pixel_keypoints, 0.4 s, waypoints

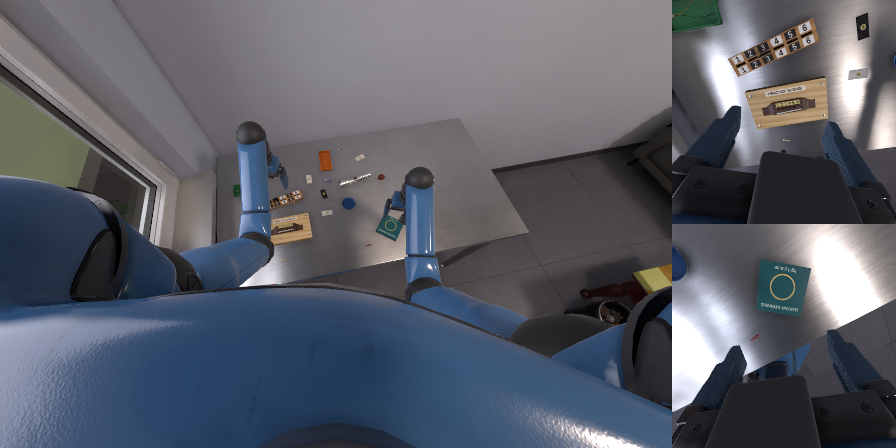R 238 -33 844, 0 41 91, 99 14 -7, 94. L -237 -154 829, 0 41 91, 99 15 -7, 94. Base. Camera 948, 0 -41 -91

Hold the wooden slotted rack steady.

R571461501 L432403502455440500427431502 B505502517
